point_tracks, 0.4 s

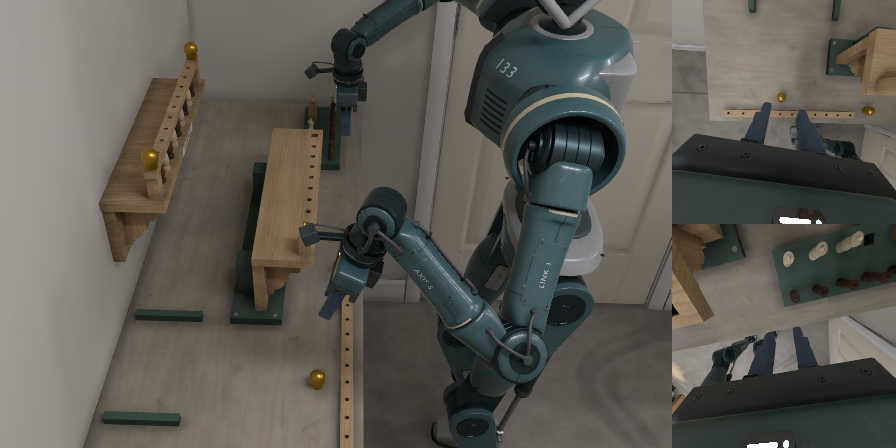R 23 -231 1769, -2 77 64, 2 -64 77, 26. L -10 125 1203, -36 67 65, 20 -62 76, 36. Base. Camera 1094, 2 -77 -64
0: (346.4, 80.4, 1.692)
1: (344.7, 130.8, 1.752)
2: (344.9, 120.2, 1.787)
10: (357.4, 252.5, 1.126)
11: (332.3, 288.5, 1.225)
12: (325.3, 312.9, 1.182)
base: (0.000, 0.000, 0.000)

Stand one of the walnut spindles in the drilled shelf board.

0: (331.1, 85.0, 1.731)
1: (330.0, 134.1, 1.791)
2: (330.5, 123.7, 1.826)
10: (357.2, 252.6, 1.126)
11: (332.2, 288.6, 1.225)
12: (325.2, 313.1, 1.182)
